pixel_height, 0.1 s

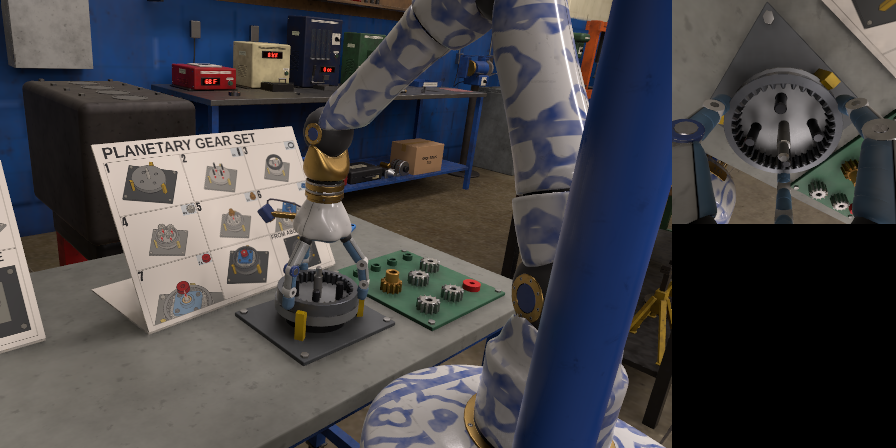R -1 387 795, 0 100 -1, 60 0 80, 125, tips 0 -71 147, 60 34 147, -61 35 147. Base. Camera 444, 2 33 94, 100 -7 0

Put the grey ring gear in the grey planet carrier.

R317285057500500500486t500507501i492496501m509495501
